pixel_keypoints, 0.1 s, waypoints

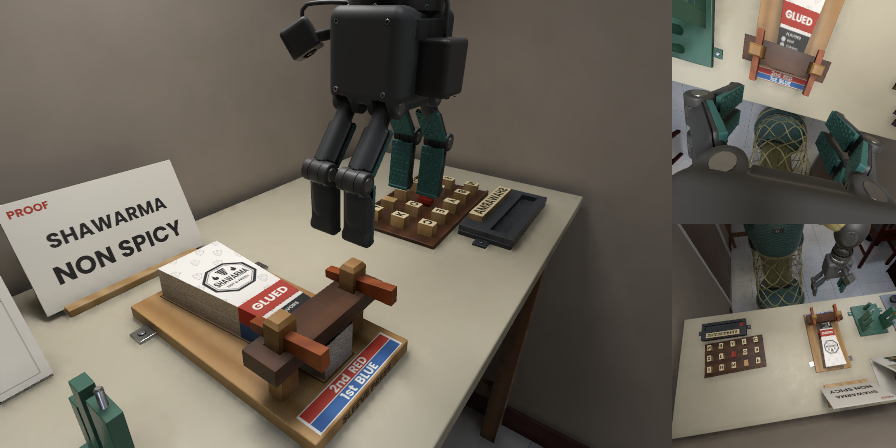R 39 -16 346, -1 89 46, 61 -36 70, 100. Camera 361, 1 -89 -46

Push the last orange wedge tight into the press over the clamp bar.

done
